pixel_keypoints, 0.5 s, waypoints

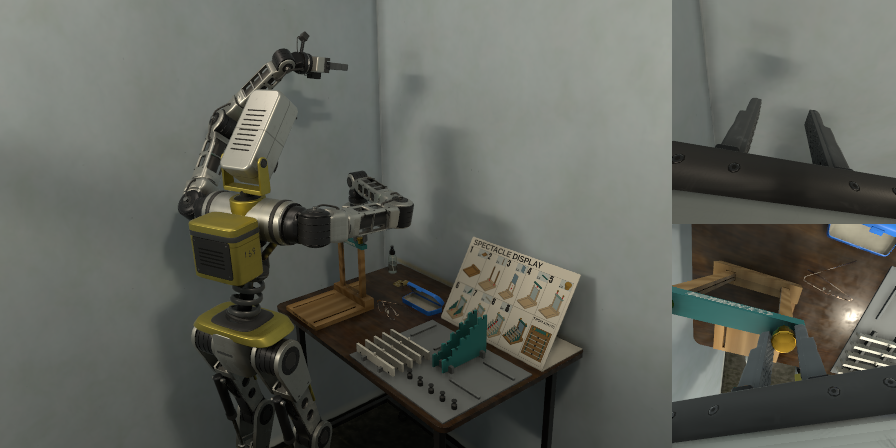R 85 49 2082, 5 94 34, 89 11 -44, 24. L 11 -519 1969, 83 -6 56, 55 25 -80, 48. Base. Camera 1018, -6 -94 -33

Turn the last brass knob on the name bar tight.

R522471500523517503523521497 L471260500 B500500500
